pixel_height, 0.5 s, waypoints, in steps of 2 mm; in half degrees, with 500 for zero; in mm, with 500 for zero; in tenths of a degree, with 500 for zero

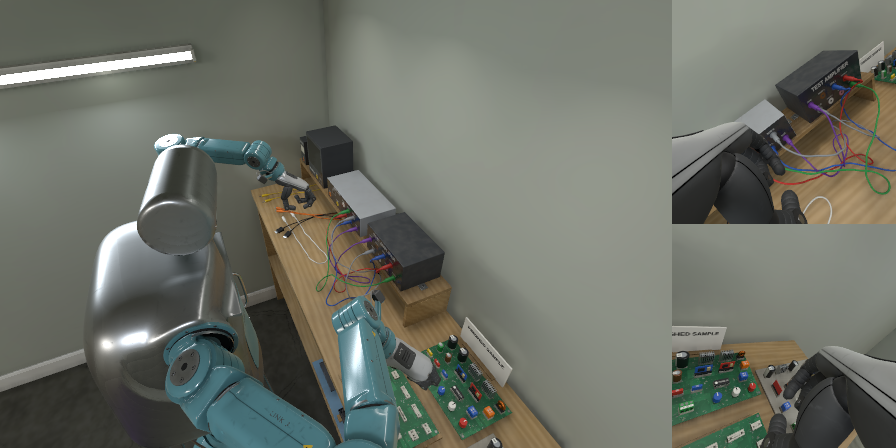R 133 720 380, 11 98 18, 85 0 -53, 11, tips 17 28 106, 18 66 108, 7 43 74. L -147 681 933, 3 97 -22, -97 -3 -25, 11, tips 17 -28 106, 18 -65 108, 6 -43 74. Base. Camera 1743, -2 62 78, 100 4 0

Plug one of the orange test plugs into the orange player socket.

R411375511500500500501t499500499i500501500m500500500 L299208531502503498501t500501501i500500500m500499501 B500502499
